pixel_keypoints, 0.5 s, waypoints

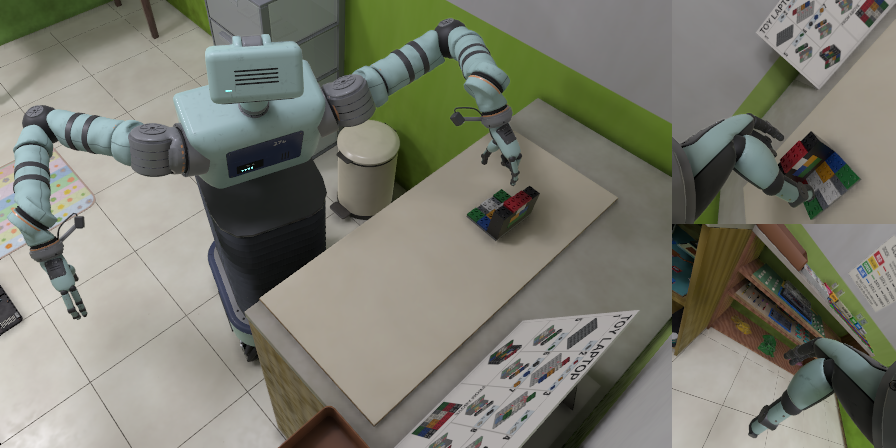R -577 160 1216, 0 60 80, 40 73 -55, 81, tips 13 -10 103, 18 89 104, 3 90 105. L 364 -118 1213, 1 60 80, -63 -62 47, 47, tips 13 1 104, 13 -80 104, 6 -36 62. Base. Camera 1892, 0 -60 -80

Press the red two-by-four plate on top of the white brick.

R221563500240579500247633500 L666353497640398499665427496t500500500i500499500m500500500 B500500500
